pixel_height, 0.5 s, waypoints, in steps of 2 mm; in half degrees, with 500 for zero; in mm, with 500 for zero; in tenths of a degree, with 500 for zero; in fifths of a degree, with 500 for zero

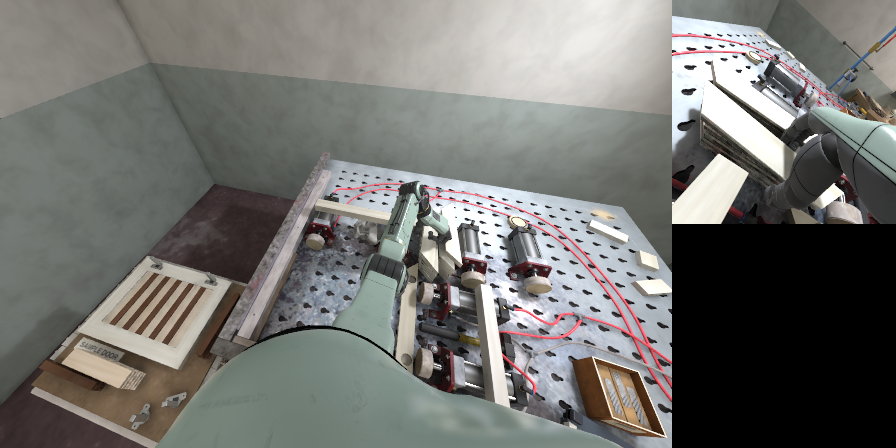R 382 746 556, 0 100 -1, 96 0 -27, 69, tips 19 12 149, 31 101 150, 8 100 150, -13 48 80. Base. Head -15 50. Camera 1655, 0 77 64, 100 0 0

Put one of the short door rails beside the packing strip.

R429234454500506500491t500503499i500495500m501495500r501500500 B500500500
